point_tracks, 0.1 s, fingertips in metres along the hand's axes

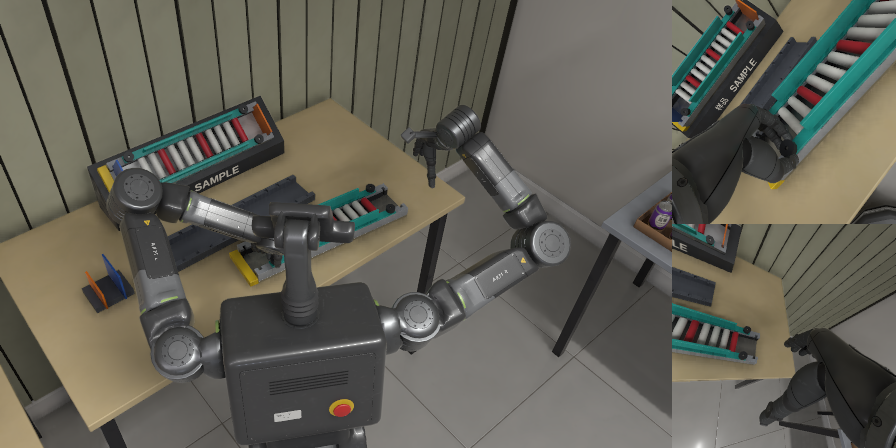R 215 -138 1541, -3 70 71, -19 -70 69, 96, tips 15 -12 123, 21 106 124, 4 106 125, -13 107 122, -28 104 102. L -155 88 1601, -4 70 71, 28 69 -67, 16, tips 19 -31 124, 23 -64 125, 5 -60 123, -10 -43 56, -22 -42 51. Base. Camera 1260, 3 -70 -71
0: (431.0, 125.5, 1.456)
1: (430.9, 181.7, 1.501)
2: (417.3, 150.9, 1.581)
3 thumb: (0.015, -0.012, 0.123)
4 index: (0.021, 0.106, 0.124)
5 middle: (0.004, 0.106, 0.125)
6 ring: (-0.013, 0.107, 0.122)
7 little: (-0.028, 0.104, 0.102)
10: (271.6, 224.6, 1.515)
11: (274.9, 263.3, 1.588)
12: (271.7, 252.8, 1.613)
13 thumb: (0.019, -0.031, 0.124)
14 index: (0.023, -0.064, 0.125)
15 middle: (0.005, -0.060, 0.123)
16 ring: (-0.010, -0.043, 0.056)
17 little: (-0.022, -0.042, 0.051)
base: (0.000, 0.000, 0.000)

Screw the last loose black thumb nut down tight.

0: (430.9, 125.5, 1.456)
1: (430.9, 181.6, 1.501)
2: (417.3, 150.8, 1.581)
10: (272.0, 223.9, 1.517)
11: (274.1, 260.7, 1.594)
12: (273.9, 254.2, 1.610)
13 thumb: (0.016, -0.063, 0.110)
14 index: (0.021, -0.046, 0.118)
15 middle: (0.005, -0.051, 0.119)
16 ring: (-0.010, -0.042, 0.056)
17 little: (-0.021, -0.042, 0.051)
